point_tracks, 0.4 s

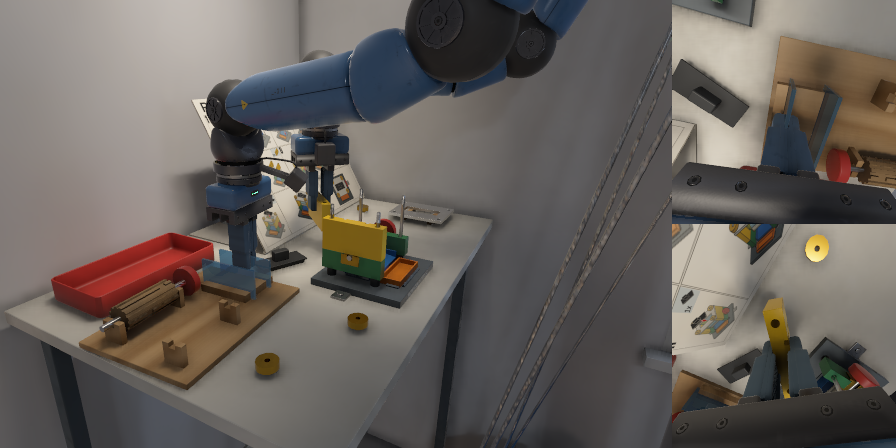R -31 -40 807, -2 94 34, 96 -8 28, 15. L -140 53 670, -2 94 34, -42 30 -85, 3. Base. Camera 326, 2 -94 -34
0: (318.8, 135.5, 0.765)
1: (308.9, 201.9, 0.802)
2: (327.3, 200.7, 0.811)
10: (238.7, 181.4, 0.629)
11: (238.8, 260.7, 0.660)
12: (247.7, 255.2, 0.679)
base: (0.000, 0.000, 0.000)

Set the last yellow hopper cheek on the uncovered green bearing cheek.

0: (328.7, 96.3, 0.733)
1: (320.3, 166.6, 0.775)
2: (335.5, 167.1, 0.773)
10: (238.7, 181.6, 0.629)
11: (239.4, 260.5, 0.661)
12: (247.3, 255.7, 0.678)
